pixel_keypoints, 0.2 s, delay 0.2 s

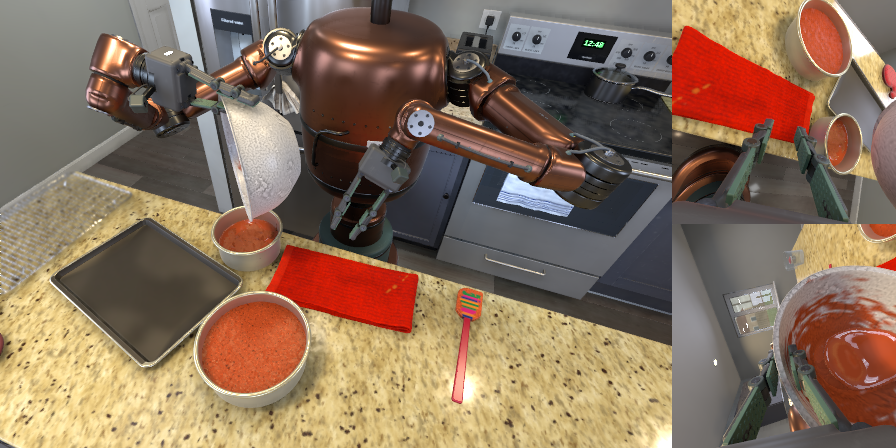R -163 -215 671, 93 36 -9, -20 69 70, 18. L 25 2 827, -50 80 34, -86 -49 -14, 37. Camera 712, 4 -72 -70

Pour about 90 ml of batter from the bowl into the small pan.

R362285505421315521420330502 L538433500
